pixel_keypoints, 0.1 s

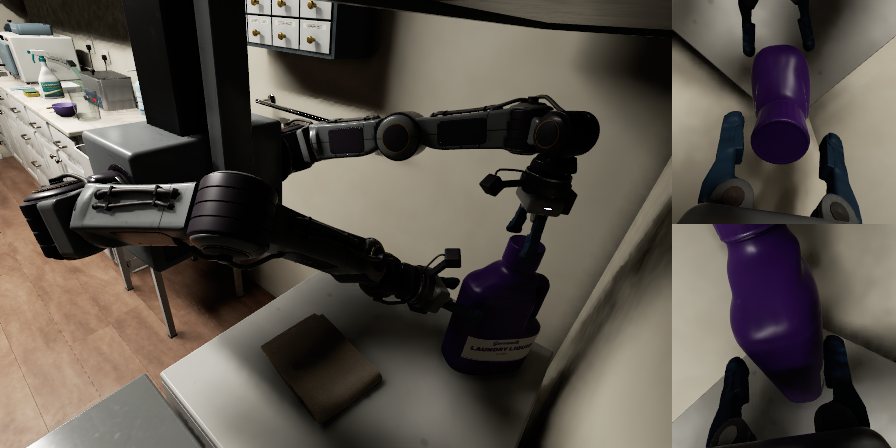R 231 136 631, 89 30 36, 17 51 -84, 72. L 312 25 582, -7 86 51, 18 -49 85, 72. Base. Camera 588, 7 -86 -51

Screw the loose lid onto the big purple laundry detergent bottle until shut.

R571585498 L698393500666478500679517501 B500500500
